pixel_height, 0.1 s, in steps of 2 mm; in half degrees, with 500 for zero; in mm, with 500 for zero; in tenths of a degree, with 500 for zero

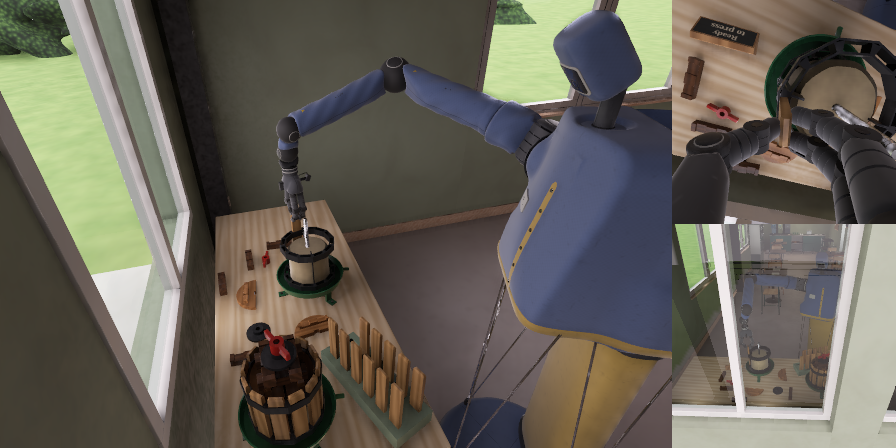R -191 778 1306, 2 100 -5, 51 -5 -86, 5, tips 0 -13 176, 15 15 178, -15 15 178. Base. Camera 1095, -2 54 84, 100 4 0

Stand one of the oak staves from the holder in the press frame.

R295217150500500500495t500525487i500478490m500478490 B500500500
